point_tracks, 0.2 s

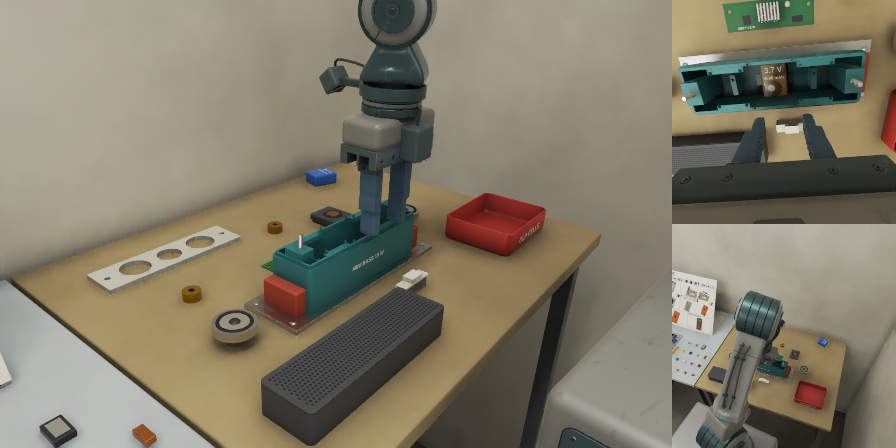R 55 -8 634, -3 91 41, 64 -30 71, 42. Camera 1138, 2 -91 -41
0: (390.1, 112.3, 0.585)
1: (366.6, 224.2, 0.612)
2: (397.6, 208.7, 0.656)

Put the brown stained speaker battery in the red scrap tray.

0: (360.5, 108.9, 0.599)
1: (338.8, 218.5, 0.626)
2: (371.0, 203.8, 0.670)
